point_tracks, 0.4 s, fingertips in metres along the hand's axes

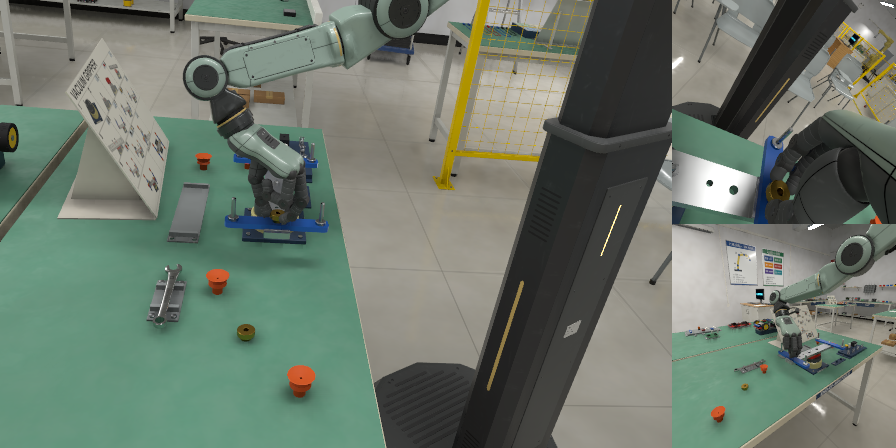R -108 -25 1082, -7 88 47, 97 16 -15, 17, tips 20 38 148, 31 76 150, 7 73 150, -13 48 76. Base. Camera 1432, 11 -87 -48
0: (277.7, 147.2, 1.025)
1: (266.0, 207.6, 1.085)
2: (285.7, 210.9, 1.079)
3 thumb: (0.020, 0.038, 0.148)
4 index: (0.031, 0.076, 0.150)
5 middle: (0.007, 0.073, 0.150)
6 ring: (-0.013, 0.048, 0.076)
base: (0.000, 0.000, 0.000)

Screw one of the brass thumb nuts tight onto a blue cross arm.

0: (278.9, 146.7, 1.028)
1: (271.9, 206.9, 1.089)
2: (280.9, 210.9, 1.078)
3 thumb: (0.023, 0.073, 0.133)
4 index: (0.028, 0.058, 0.143)
5 middle: (0.007, 0.055, 0.141)
6 ring: (-0.013, 0.049, 0.071)
